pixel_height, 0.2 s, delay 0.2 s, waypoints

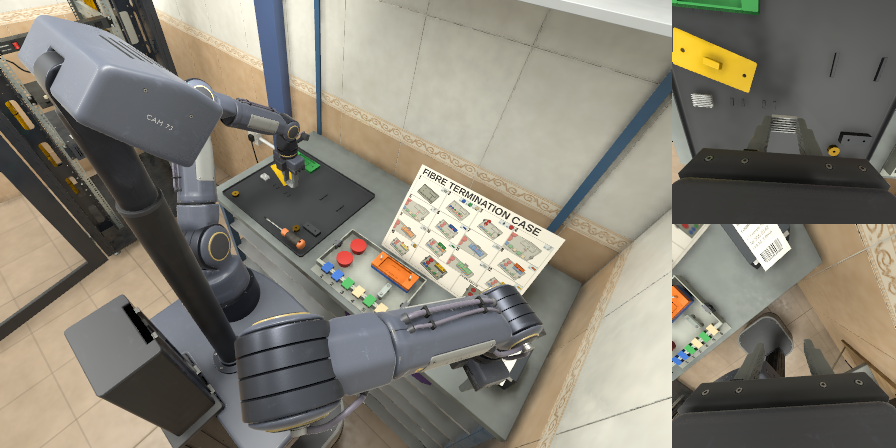R 244 649 203, 0 100 0, 28 0 -96, 56. L -144 811 899, -1 100 0, 74 1 -68, 35. Base. Camera 902, 2 76 65, 100 -2 0

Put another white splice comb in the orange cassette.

R456367253501500500500 L309193095498500499496 B500500500
